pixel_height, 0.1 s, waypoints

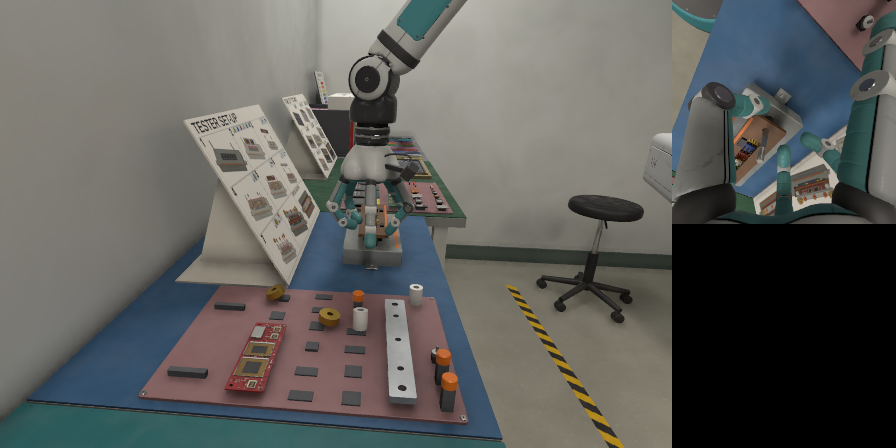R 62 252 718, 0 100 -3, -94 1 35, 49, tips 0 -39 141, 113 -37 129, 17 23 133, -18 24 133, -112 -37 129. Camera 322, 1 32 95, 100 -2 0

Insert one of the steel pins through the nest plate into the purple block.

R366231070500501500482t500510492i499501501m496493500r506491500l500500500
